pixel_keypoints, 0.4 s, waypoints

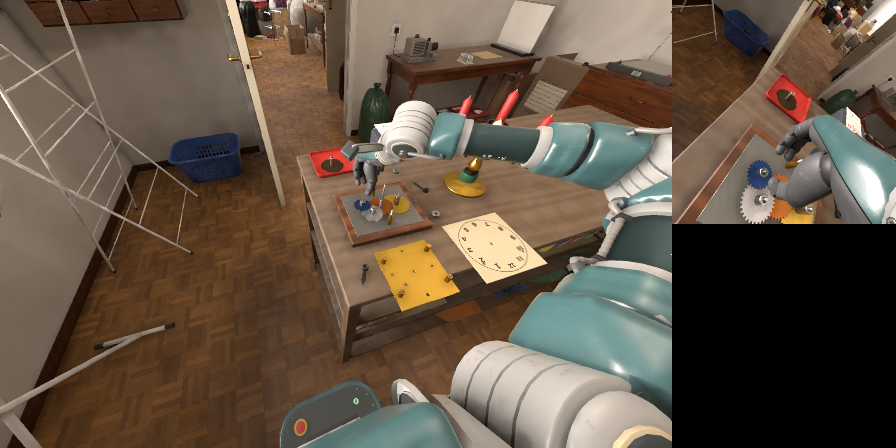R 75 -101 585, -1 64 77, -33 -72 61, 30, tips 15 24 125, 24 69 125, 6 69 125, -10 40 66, -21 39 59. Base. Head -20 50. Camera 1354, 0 -64 -77

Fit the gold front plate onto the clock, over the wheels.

R534376493532447499525433491t500503500i500498500m500497500r500501499l500500500 B500500500
